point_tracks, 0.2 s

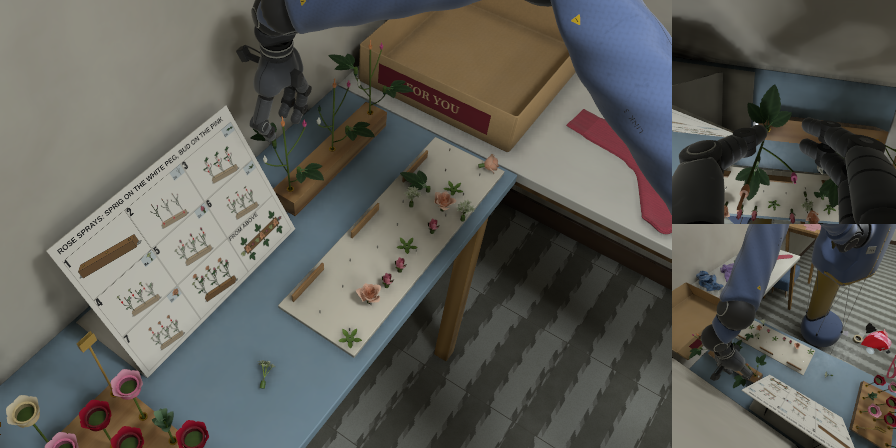R -111 -202 1431, -3 59 81, 55 -67 51, 44, tips 0 -34 177, 15 32 178, -15 32 178. Base. Camera 1183, 0 -62 -78
0: (277.0, 75.6, 1.334)
1: (269.4, 130.8, 1.415)
2: (288.3, 111.6, 1.447)
3: (0.000, -0.034, 0.177)
4: (0.015, 0.032, 0.178)
5: (-0.015, 0.032, 0.178)
base: (0.000, 0.000, 0.000)

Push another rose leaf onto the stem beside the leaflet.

0: (278.4, 73.9, 1.338)
1: (270.9, 129.0, 1.419)
2: (289.6, 110.0, 1.451)
3: (0.000, -0.034, 0.176)
